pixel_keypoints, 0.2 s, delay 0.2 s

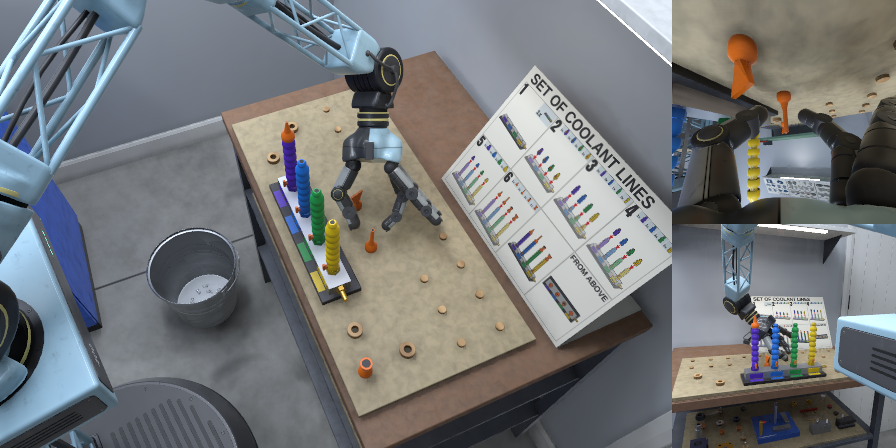R 69 -10 1080, 0 98 20, 99 3 -15, 40, tips 0 -34 176, 30 122 159, 0 30 178, -30 122 159. Base. Camera 957, 0 -56 -83

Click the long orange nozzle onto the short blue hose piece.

R536400426522481472549492459t500502500i500503497m500500500r500504496 B500500500
